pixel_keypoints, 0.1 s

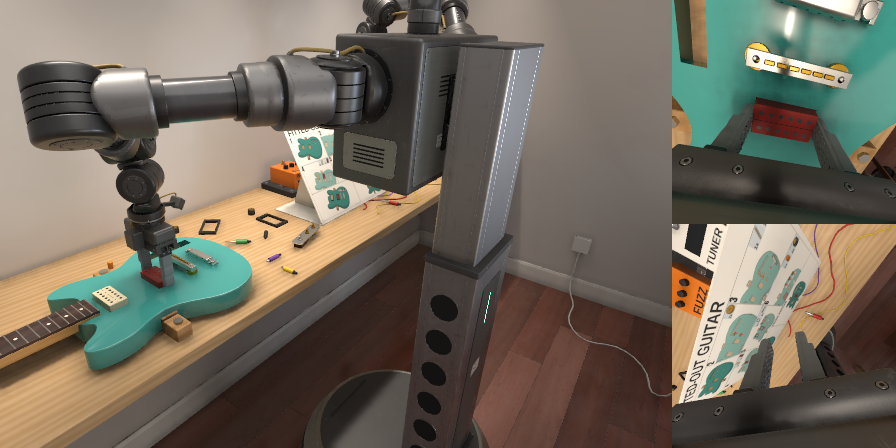R 101 -379 1402, -3 91 42, 100 -1 9, 28. L -378 105 925, -3 90 43, 80 28 -54, 67. Base. Camera 560, 3 -90 -43

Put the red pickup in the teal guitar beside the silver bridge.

R532263500 L313497501336585497309561504 B500500500
